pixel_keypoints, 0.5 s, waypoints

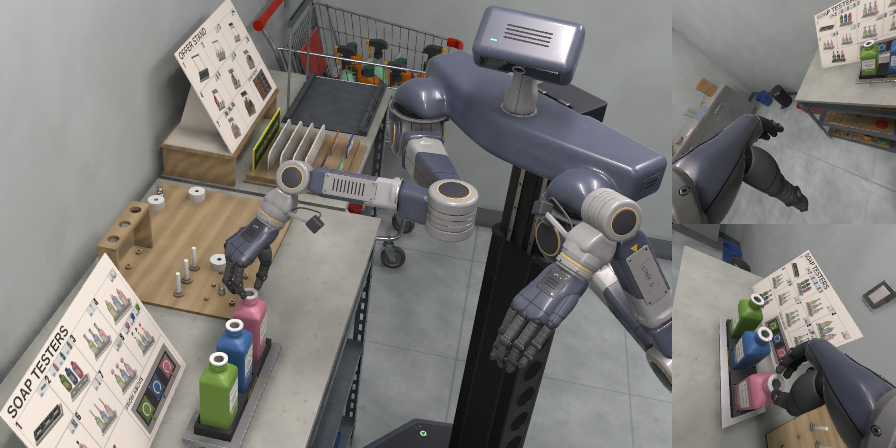R -170 123 1709, -7 81 58, -78 31 -54, 23, tips 15 28 124, 24 66 125, 7 66 125, -10 41 62, -21 39 58. L 293 182 1357, -6 82 57, 80 -31 52, 96, tips 15 12 123, 21 -106 124, 4 -106 125, -13 -107 122, -28 -104 102. Base. Camera 1286, 6 -82 -57

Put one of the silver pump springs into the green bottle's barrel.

R413481520423549519402560520t500497500i500503500m500503500r500500503l500500502 L701583500 B500500500
